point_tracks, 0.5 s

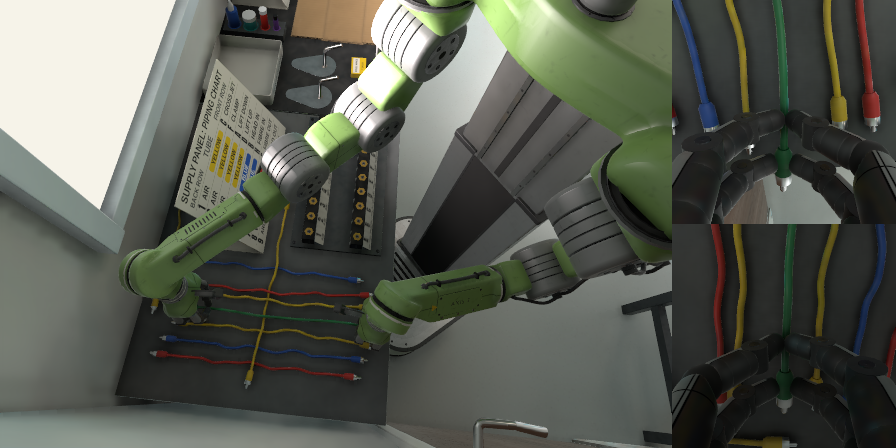R -309 186 918, 2 41 91, -2 91 -41, 0, tips 19 -6 147, 18 8 147, -18 11 146, -18 -11 146. L 73 232 912, -9 37 92, 25 -89 38, 0, tips 19 8 147, 18 -7 147, -18 -11 145, -18 11 145. Base. Camera 1776, 3 -39 -92
0: (178.1, 291.7, 0.809)
1: (198.7, 300.8, 0.922)
2: (197.4, 309.6, 0.914)
3: (0.019, -0.006, 0.147)
4: (0.018, 0.008, 0.147)
5: (-0.018, 0.011, 0.146)
6: (-0.018, -0.011, 0.146)
10: (377.5, 317.9, 0.801)
11: (368.3, 321.9, 0.916)
12: (366.4, 330.7, 0.908)
13: (0.019, 0.008, 0.147)
14: (0.018, -0.007, 0.147)
15: (-0.018, -0.011, 0.145)
16: (-0.018, 0.011, 0.145)
base: (0.000, 0.000, 0.000)

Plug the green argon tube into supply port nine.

0: (177.7, 281.2, 0.795)
1: (197.5, 303.3, 0.898)
2: (193.1, 311.4, 0.886)
3: (0.018, 0.030, 0.120)
4: (0.018, -0.040, 0.107)
5: (-0.018, -0.035, 0.110)
6: (-0.018, 0.035, 0.110)
10: (371.4, 337.1, 0.782)
11: (353.7, 337.0, 0.894)
12: (351.9, 346.2, 0.886)
13: (0.019, -0.028, 0.121)
14: (0.018, 0.040, 0.107)
15: (-0.018, 0.033, 0.111)
16: (-0.018, -0.033, 0.111)
